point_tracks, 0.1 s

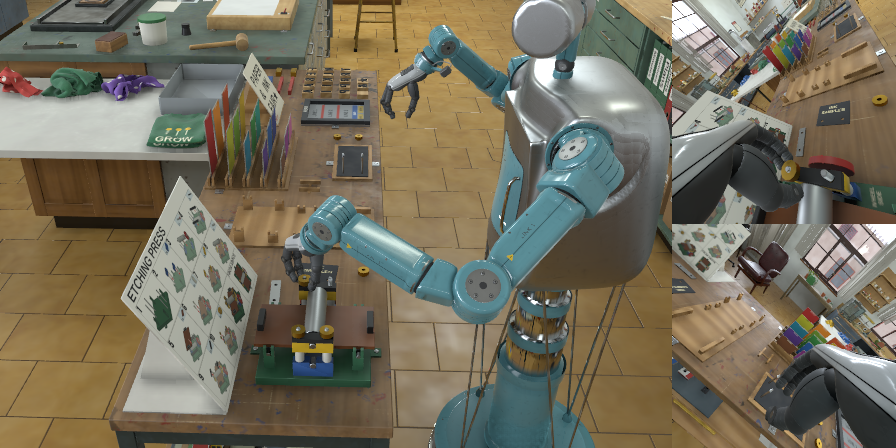R 176 -302 1872, 0 85 53, -100 -2 3, 27, tips 14 26 124, 21 68 125, 4 68 125. L -63 111 1381, -1 85 53, 65 40 -64, 31, tips 15 -24 124, 24 -70 125, 6 -69 126. Base. Camera 949, 0 -85 -53
0: (401.6, 70.1, 1.809)
1: (408.0, 112.6, 1.872)
2: (390.7, 112.4, 1.873)
3: (0.014, 0.026, 0.124)
4: (0.021, 0.068, 0.125)
5: (0.004, 0.068, 0.125)
10: (302.5, 227.9, 1.318)
11: (311.5, 284.0, 1.365)
12: (295.9, 272.6, 1.398)
13: (0.015, -0.024, 0.124)
14: (0.024, -0.070, 0.125)
15: (0.006, -0.069, 0.126)
base: (0.000, 0.000, 0.000)

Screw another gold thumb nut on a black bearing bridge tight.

0: (401.4, 70.1, 1.809)
1: (407.9, 112.7, 1.872)
2: (390.5, 112.4, 1.873)
3: (0.015, 0.026, 0.124)
4: (0.021, 0.067, 0.125)
10: (302.9, 228.4, 1.318)
11: (312.3, 281.2, 1.375)
12: (296.5, 275.8, 1.390)
13: (0.016, -0.031, 0.124)
14: (0.024, -0.059, 0.125)
15: (0.006, -0.064, 0.125)
